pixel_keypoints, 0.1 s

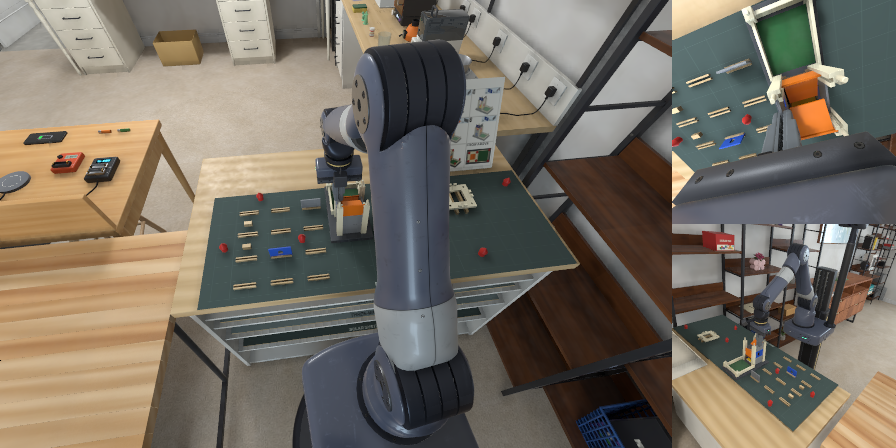R 7 -78 801, 0 60 80, 99 -9 7, 3. Base. Camera 747, 0 -60 -80

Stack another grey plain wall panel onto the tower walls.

R502408504494459502509457504 B500500500
